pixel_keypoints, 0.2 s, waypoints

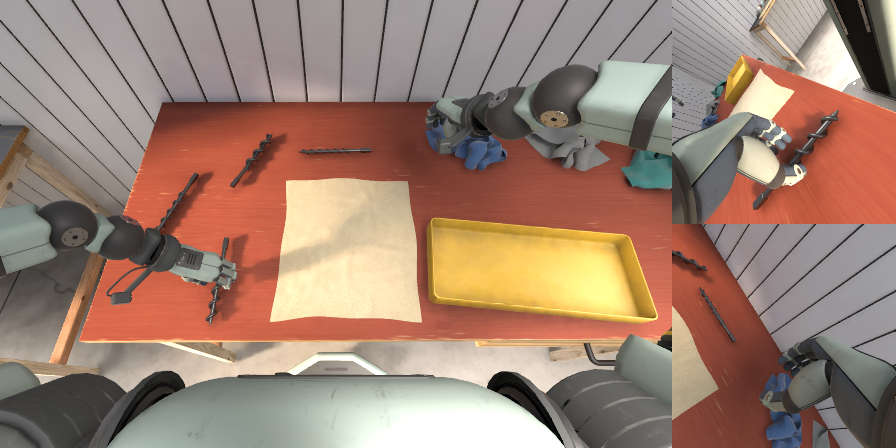R 201 -176 640, -4 35 94, -26 -91 33, 42, tips 13 12 104, 18 67 105, 3 67 105, -10 67 102. L -246 119 654, 0 46 89, -100 -6 3, 34, tips 12 -16 104, 17 -62 105, 3 -62 105, -11 -63 102. Base. Head 0 62. Camera 1514, 0 -47 -88

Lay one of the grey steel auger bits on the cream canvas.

R624300500t500500500i500500500m500501500r500500500 L358557516366587514395588514t500500500i500500500m500500500r500500500 B500500500 E501499
